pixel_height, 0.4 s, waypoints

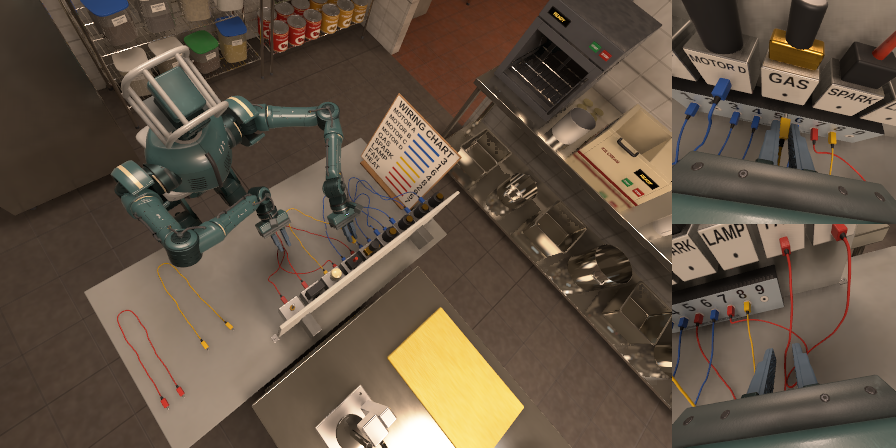R 23 1133 406, 46 68 -57, -78 0 -63, 24. L 269 1097 441, 46 68 -57, -78 0 -62, 13. Base. Camera 1267, 17 90 40, 98 -19 0

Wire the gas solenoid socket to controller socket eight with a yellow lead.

R283244134500500500500 L357238181500500500487 B500500500
